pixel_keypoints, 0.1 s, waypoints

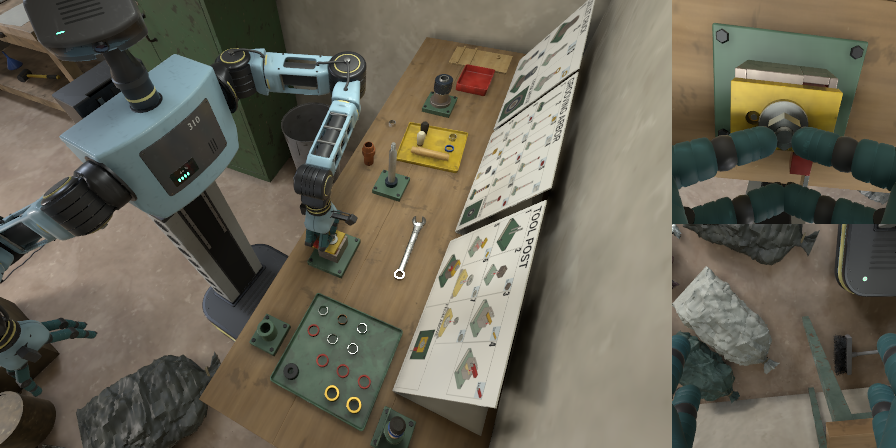R -572 274 752, 9 55 83, 54 -72 43, 112, tips 19 -66 131, 19 66 131, -19 66 131, -19 -66 131. L -28 34 953, 9 56 83, -35 79 -50, 7, tips 19 11 108, 19 -11 108, -19 -5 108, -19 5 108. Base. Camera 1741, -9 -56 -83

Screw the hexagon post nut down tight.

R176671500195739500250656500t500500500i500500500m500500500r500500500 L486473507489516511494511501t500490493i500515488m500513489r500487488 B500499500
